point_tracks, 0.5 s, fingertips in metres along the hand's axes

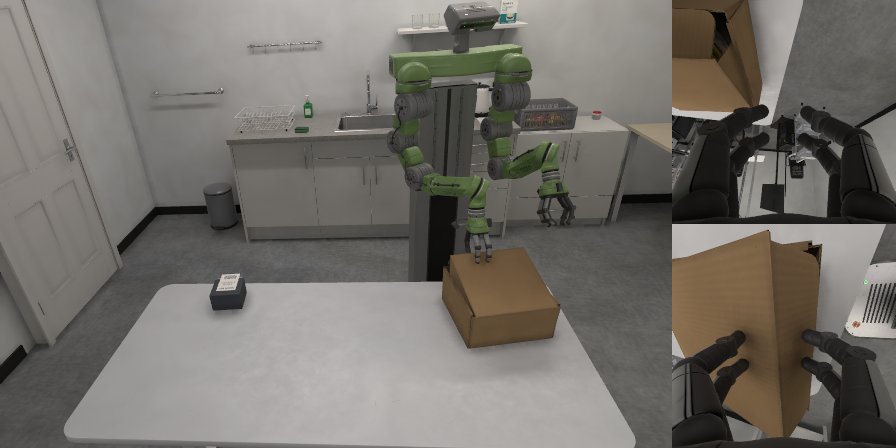R 518 115 1623, 9 96 25, -8 -24 97, 61, tips 19 -50 146, 18 28 145, -18 28 145, -18 -52 144. L 789 -7 1569, 11 99 -9, 99 -10 8, 35, tips 18 25 147, 18 -25 147, -18 -25 146, -18 25 147. Base. Camera 1102, -6 -88 -47
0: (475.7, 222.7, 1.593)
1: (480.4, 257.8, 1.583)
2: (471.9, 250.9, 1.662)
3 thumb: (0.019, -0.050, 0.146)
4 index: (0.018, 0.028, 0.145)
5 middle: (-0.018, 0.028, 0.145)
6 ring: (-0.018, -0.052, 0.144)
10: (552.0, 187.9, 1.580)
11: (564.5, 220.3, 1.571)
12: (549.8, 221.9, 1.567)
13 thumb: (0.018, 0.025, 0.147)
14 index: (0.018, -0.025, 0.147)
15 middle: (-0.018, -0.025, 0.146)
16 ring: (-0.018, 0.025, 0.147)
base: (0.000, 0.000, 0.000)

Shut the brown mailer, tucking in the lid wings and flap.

0: (476.4, 223.8, 1.590)
1: (479.7, 257.8, 1.593)
2: (473.7, 252.8, 1.648)
3 thumb: (0.019, -0.029, 0.145)
4 index: (0.018, 0.025, 0.145)
5 middle: (-0.018, 0.025, 0.145)
6 ring: (-0.018, -0.026, 0.145)
10: (552.8, 188.7, 1.577)
11: (565.3, 221.2, 1.569)
12: (550.5, 222.8, 1.564)
13 thumb: (0.018, 0.026, 0.147)
15 middle: (-0.018, -0.026, 0.146)
16 ring: (-0.018, 0.026, 0.147)
base: (-0.001, 0.000, 0.000)
